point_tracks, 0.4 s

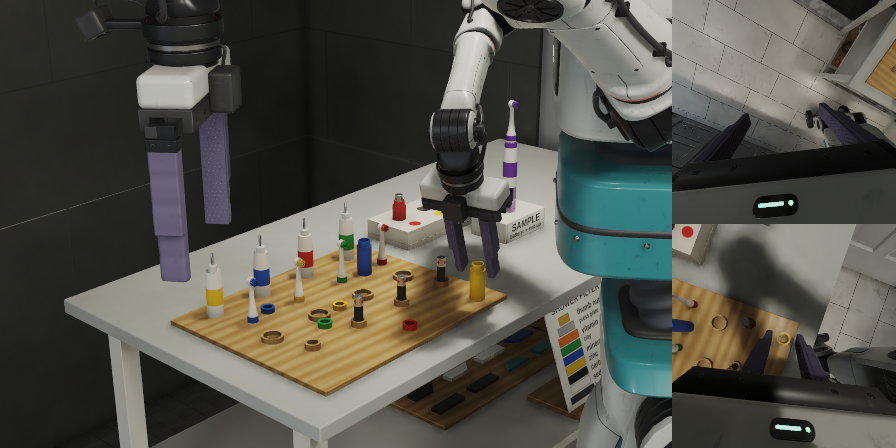R 223 64 1767, 21 77 60, 84 18 -51, 43. L -127 12 1027, 2 93 36, 17 -36 92, 128. Base. Camera 769, -2 -93 -36
0: (466.0, 204.3, 1.695)
1: (458.4, 259.7, 1.783)
2: (494.7, 267.4, 1.751)
10: (187.7, 109.4, 0.984)
11: (218.0, 208.3, 1.095)
12: (172.7, 268.1, 0.959)
base: (0.000, 0.000, 0.000)

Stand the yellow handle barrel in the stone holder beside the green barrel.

0: (465.5, 214.9, 1.701)
1: (457.8, 269.6, 1.790)
2: (494.0, 277.6, 1.757)
10: (188.0, 109.5, 0.984)
11: (218.3, 208.5, 1.095)
12: (173.0, 268.3, 0.959)
